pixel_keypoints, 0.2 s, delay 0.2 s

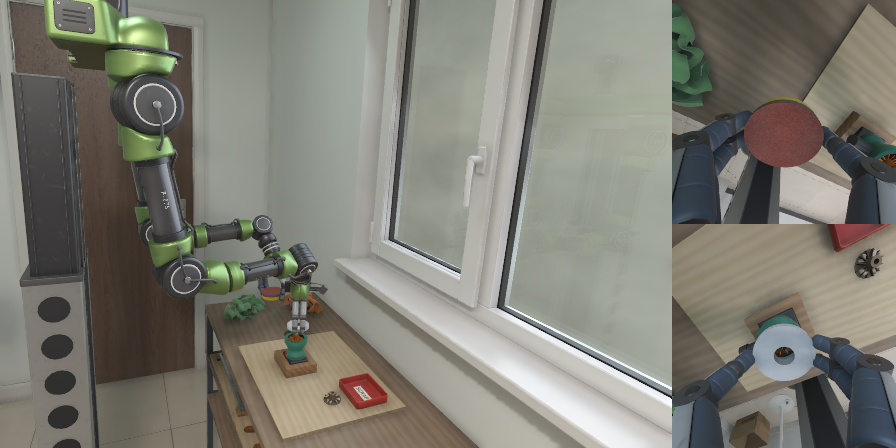R -116 305 1334, -6 98 21, 9 22 -97, 60, tips 0 -40 145, 12 38 147, -12 38 147. L -224 245 1531, -6 97 22, 77 18 -62, 67, tips 0 43 145, 12 -41 147, -12 -41 147. Base. Camera 1526, 6 -97 -22

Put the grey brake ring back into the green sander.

R462592505460639500461653512t500511498i500491499m500490499 L437553500444606503429597497t500481497i500514498m500514499 B500500500
